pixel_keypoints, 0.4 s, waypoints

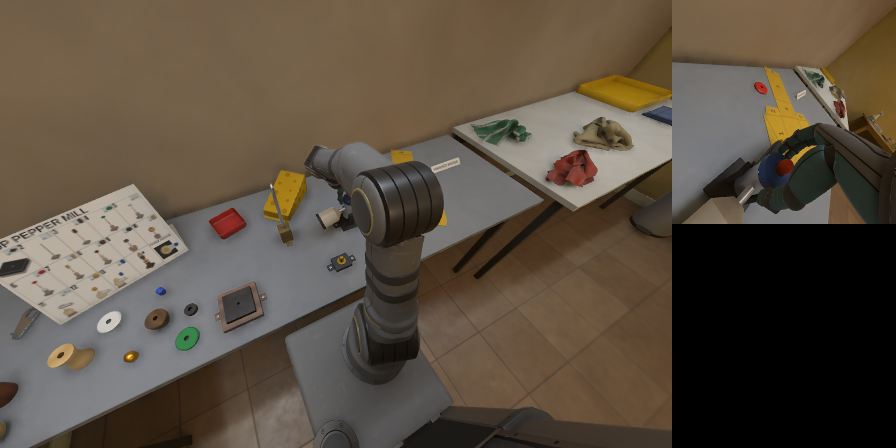R 44 -84 726, 0 62 78, 83 -43 34, 49, tips 13 8 104, 20 70 105, 6 70 105. Base. Head -26 52. Camera 638, 0 -62 -79

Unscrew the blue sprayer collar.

R515416504501457527525464480t500500500i500500500m500500500 E501500
